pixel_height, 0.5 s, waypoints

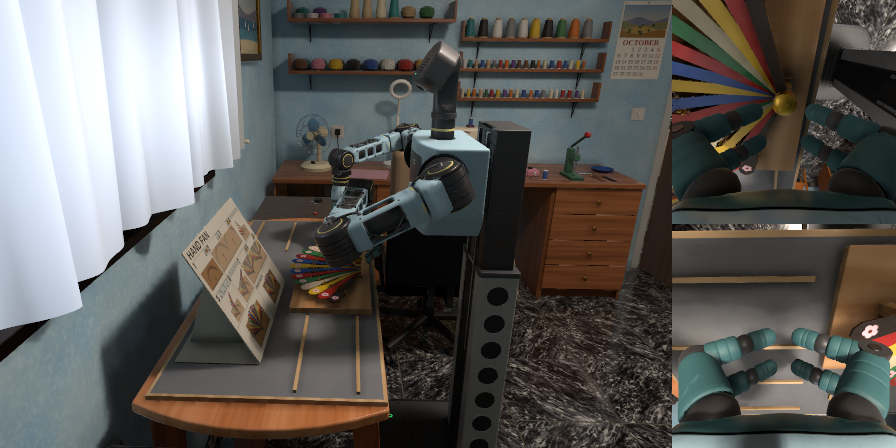R 20 550 1632, 0 100 0, -3 0 -100, 13, tips 19 -15 109, 19 14 109, -19 15 109, -19 -15 109. L 71 576 1324, 0 100 0, 100 0 3, 37, tips 19 26 111, 19 -26 111, -19 -26 110, -19 26 110. Base. Camera 662, 0 32 95, 100 -1 0

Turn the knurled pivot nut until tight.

R340220113500500500501t500500500i500500500m500500500r500501500 L347282113500544500499t500500500i500500500m500500500r500500500 B500500500
